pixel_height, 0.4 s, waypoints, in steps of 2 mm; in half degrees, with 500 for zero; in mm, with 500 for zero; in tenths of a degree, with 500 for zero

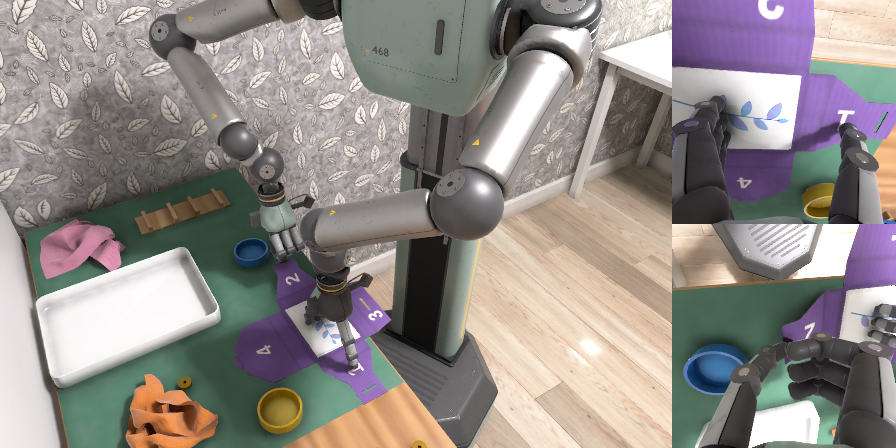R -144 884 951, 8 98 -15, 50 -17 -85, 0, tips 0 -2 146, 23 11 108, 0 12 109, -23 11 108. L -23 922 737, 1 100 -5, 51 -4 -86, 126, tips 0 76 145, 23 -74 147, 0 -73 147, -23 -73 147. Base. Camera 1705, -1 64 77, 100 2 0

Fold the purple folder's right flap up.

R283249423500500500500t500506497i500499500m500500500r500500500 L334337390498500499500t500500500i500502501m500499499r500500501
